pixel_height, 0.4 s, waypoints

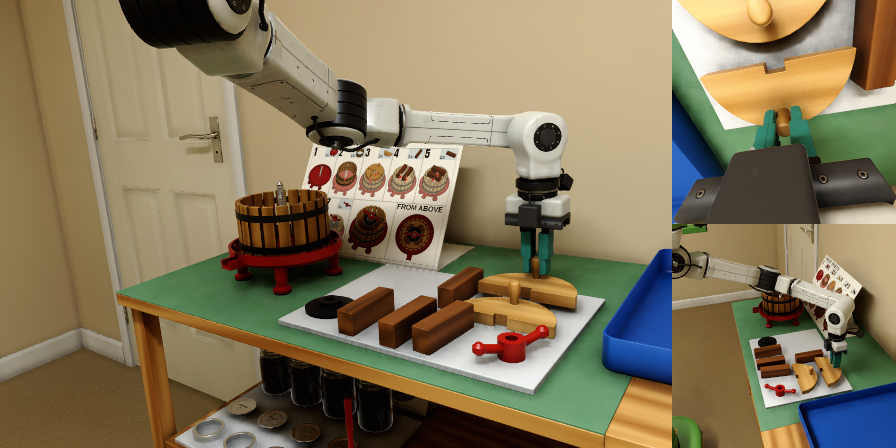R 325 327 937, 1 100 0, -79 0 62, 17. Base. Camera 391, -2 24 97, 100 7 0

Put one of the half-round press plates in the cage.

R534240107500498500483
